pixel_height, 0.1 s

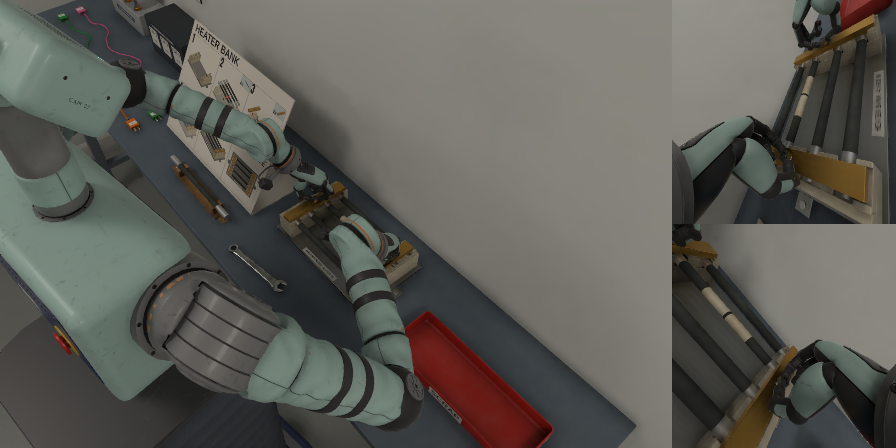R 84 951 681, 0 100 -1, 73 0 68, 4, tips 14 28 91, 15 52 92, 5 37 62. L -62 951 862, 0 100 0, -100 0 -5, 4, tips 14 -29 91, 15 -54 92, 5 -37 62. Base. Camera 1011, -1 77 64, 100 1 0

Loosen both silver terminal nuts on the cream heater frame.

R382263060500487500496t501503497i502493497m500500498 L313199059500488500497t501498497i501508496m500500498 B500500500
